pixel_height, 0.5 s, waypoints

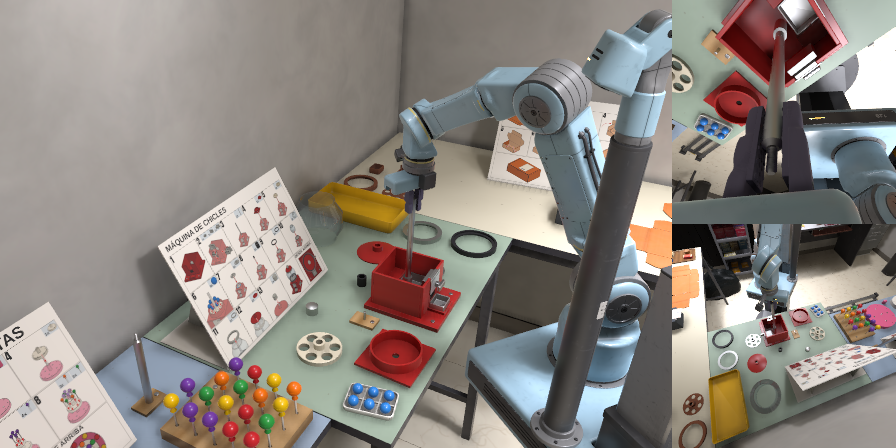R 178 657 1209, 0 100 1, 85 0 53, 13. Base. Camera 918, 0 50 86, 100 0 0

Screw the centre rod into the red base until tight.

R414204261500490500515
